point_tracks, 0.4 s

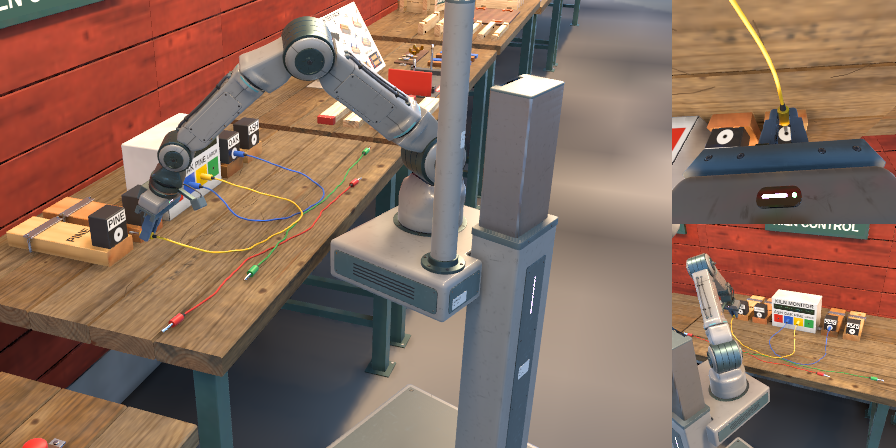R -415 19 1755, -39 76 52, -33 41 -85, 14. Base. Camera 856, 0 -90 -43
0: (162.3, 189.2, 1.692)
1: (151.3, 228.3, 1.769)
2: (143.0, 234.9, 1.740)
base: (0.000, 0.000, 0.000)

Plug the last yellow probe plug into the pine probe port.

0: (157.4, 192.2, 1.699)
1: (145.5, 232.1, 1.771)
2: (140.4, 235.9, 1.754)
